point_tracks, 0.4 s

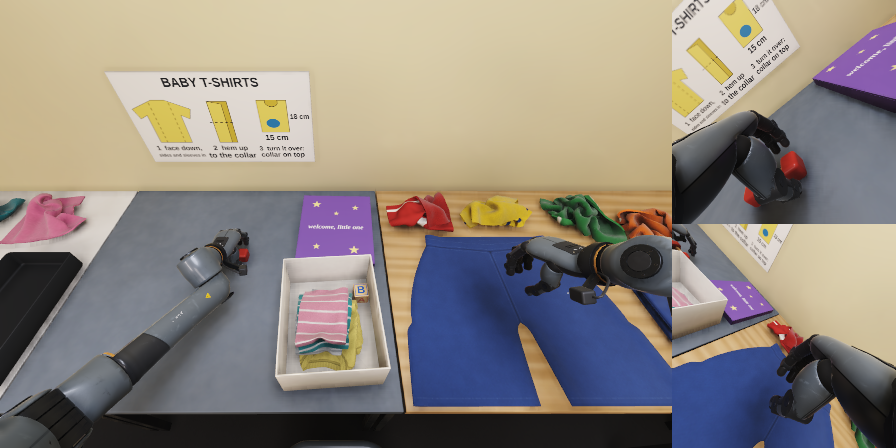R 373 109 575, 1 66 75, -26 -72 64, 30, tips 17 24 123, 26 70 125, 6 70 124, -15 70 121. L -286 85 868, 1 44 90, -2 90 -44, 50, tips 17 -14 123, 27 -80 125, 6 -80 125, -13 -40 67. Base. Head 0 49. Camera 748, 0 -66 -75
0: (556.3, 240.8, 0.485)
1: (530.9, 288.7, 0.559)
2: (514.1, 267.5, 0.591)
3: (0.017, 0.024, 0.123)
4: (0.026, 0.070, 0.125)
5: (0.006, 0.070, 0.124)
6: (-0.015, 0.070, 0.121)
10: (225.6, 235.4, 0.760)
11: (237.8, 262.5, 0.853)
12: (241.7, 240.5, 0.883)
13: (0.017, -0.014, 0.123)
14: (0.027, -0.080, 0.125)
15: (0.006, -0.080, 0.125)
16: (-0.013, -0.040, 0.067)
base: (0.000, 0.000, 0.000)
head: (0.002, 0.850)

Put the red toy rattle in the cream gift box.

0: (556.3, 240.7, 0.485)
1: (530.9, 288.6, 0.559)
2: (514.1, 267.5, 0.591)
4: (0.026, 0.070, 0.124)
5: (0.006, 0.071, 0.124)
10: (226.9, 237.4, 0.769)
11: (238.9, 263.8, 0.862)
12: (242.6, 242.4, 0.891)
13: (0.017, -0.013, 0.123)
14: (0.027, -0.079, 0.125)
head: (0.000, 0.850)
